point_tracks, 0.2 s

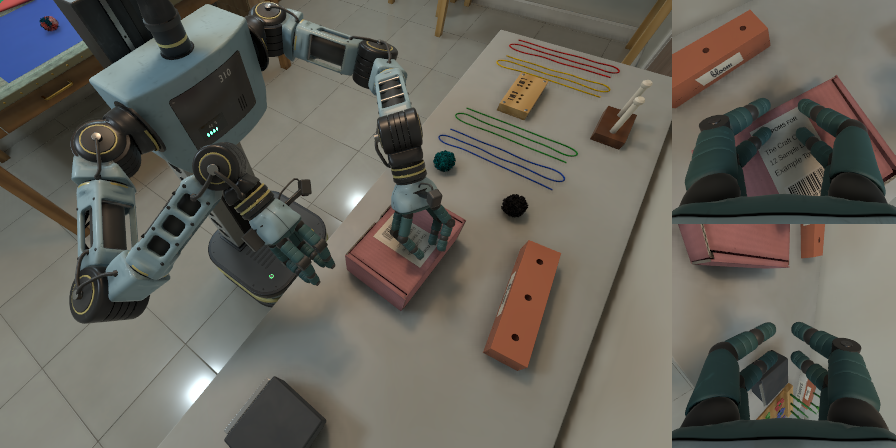R -33 75 552, 63 73 26, 44 -5 -90, 15, tips 19 -16 131, 19 15 131, -19 15 131, -19 -16 131. L 173 42 637, 28 91 30, -94 33 -11, 27, tips 18 22 131, 19 -22 131, -19 -23 131, -19 22 131. Base. Camera 688, -7 -51 -86
0: (266.5, 214.5, 0.520)
1: (311.6, 267.1, 0.568)
2: (319.7, 268.5, 0.536)
3: (0.019, -0.016, 0.131)
4: (0.019, 0.015, 0.131)
5: (-0.019, 0.015, 0.131)
6: (-0.019, -0.016, 0.131)
10: (411.3, 185.7, 0.601)
11: (413.4, 248.8, 0.635)
12: (435.8, 240.4, 0.640)
13: (0.018, 0.022, 0.131)
14: (0.019, -0.022, 0.131)
15: (-0.019, -0.023, 0.131)
16: (-0.019, 0.022, 0.131)
base: (0.000, 0.000, 0.000)

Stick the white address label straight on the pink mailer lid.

0: (266.6, 214.4, 0.520)
1: (311.7, 267.0, 0.568)
2: (319.8, 268.5, 0.536)
3: (0.019, -0.016, 0.132)
4: (0.019, 0.016, 0.131)
5: (-0.019, 0.016, 0.131)
10: (401.8, 179.2, 0.605)
11: (405.4, 242.1, 0.638)
12: (427.6, 233.3, 0.644)
15: (-0.019, -0.022, 0.131)
